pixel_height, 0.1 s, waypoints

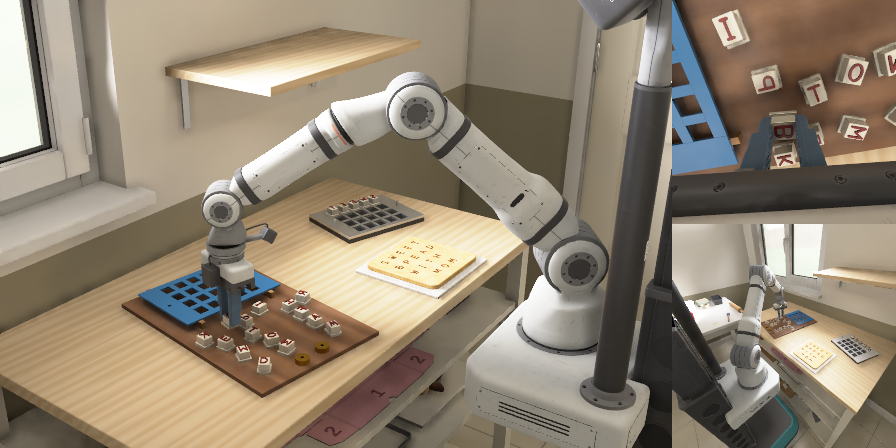R -198 780 1366, 0 100 0, 62 0 -79, 22. Base. Camera 834, 0 40 92, 100 0 0

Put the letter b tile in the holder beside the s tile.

R247291073501501500478
